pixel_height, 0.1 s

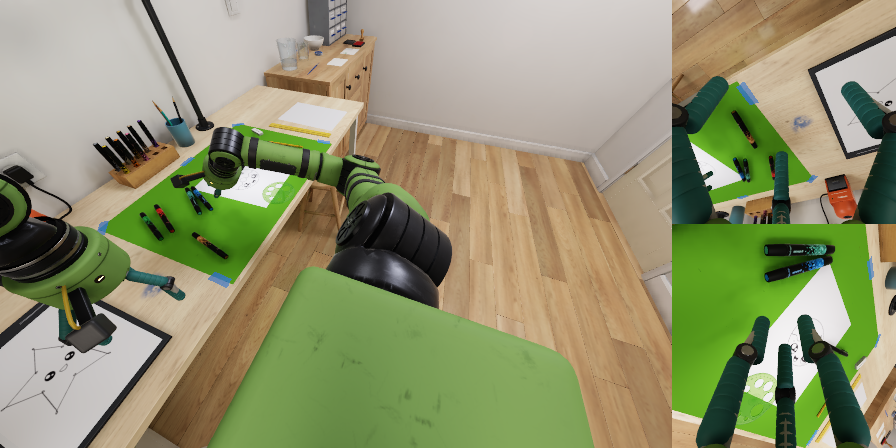R -342 438 486, -53 78 34, -75 -62 23, 30. L -305 354 124, 0 100 0, -36 0 -93, 102. Camera 550, 0 78 63, 100 0 0

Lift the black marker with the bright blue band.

R207187101499522512500 L142302196500500500500
